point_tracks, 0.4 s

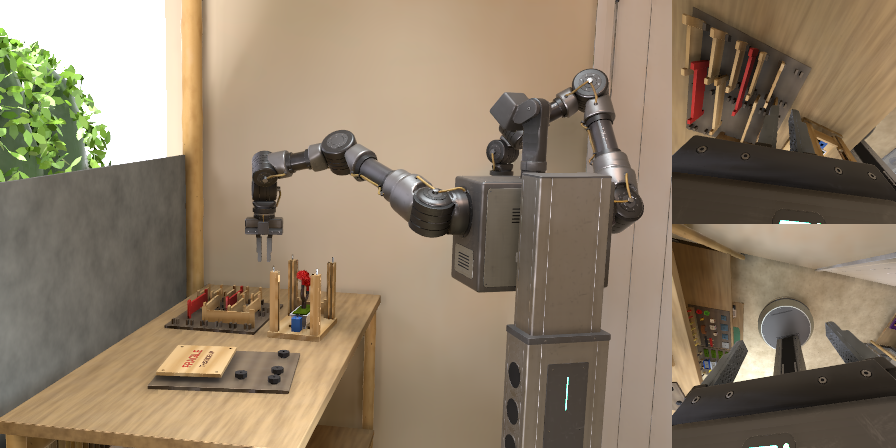R 487 -8 2302, -2 99 15, 97 -2 23, 110. L -216 101 2318, -1 99 15, 100 1 1, 16. Base. Camera 618, 2 -99 -15
0: (500.2, 180.3, 2.284)
1: (477.8, 220.7, 2.287)
2: (518.1, 220.1, 2.317)
10: (263.3, 217.0, 2.300)
11: (269.2, 256.6, 2.318)
12: (257.4, 256.4, 2.317)
base: (0.000, 0.000, 0.000)

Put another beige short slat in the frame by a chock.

0: (500.2, 180.3, 2.284)
1: (477.9, 220.7, 2.287)
2: (518.2, 220.1, 2.316)
10: (257.0, 237.2, 2.326)
11: (262.5, 276.5, 2.340)
12: (251.1, 275.8, 2.346)
